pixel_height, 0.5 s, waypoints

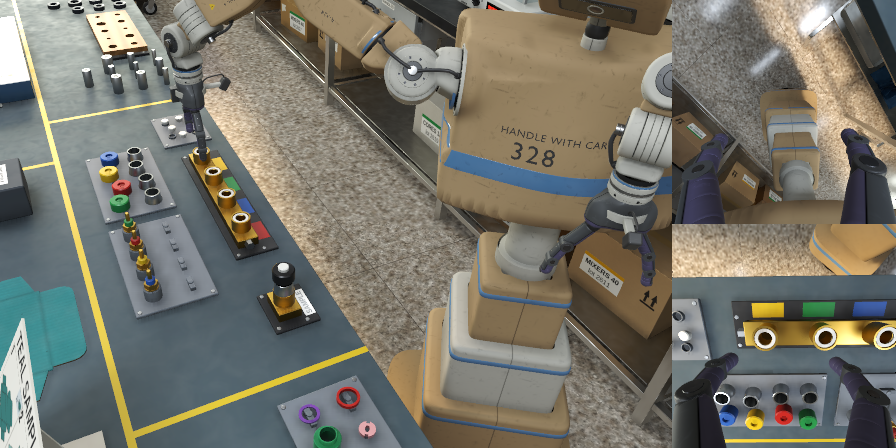R -283 733 1195, 0 100 0, 40 0 -92, 106, tips 0 -62 146, 0 61 147. L 420 635 693, 0 100 0, -99 0 15, 126, tips 0 75 146, 0 -74 147. Base. Camera 828, 2 63 78, 100 -4 0

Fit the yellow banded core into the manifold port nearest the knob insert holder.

R176169101500454500467t500513500i500477500 L596271192 B500500500
